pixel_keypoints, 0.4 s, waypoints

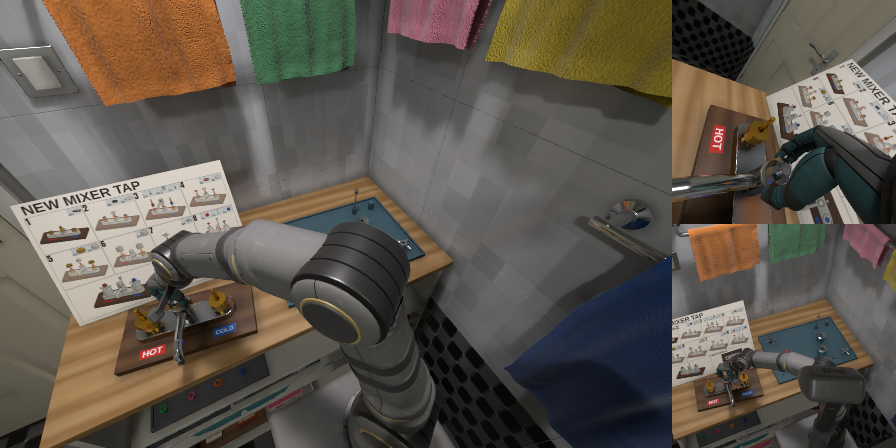R -343 165 573, 1 72 69, -92 -27 30, 34, tips 13 16 105, 20 62 105, 5 62 105. Base. Camera 623, 0 -72 -69

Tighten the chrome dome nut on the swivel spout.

R312561497352606525327619472t500501500i500500500m500500500 B500500500
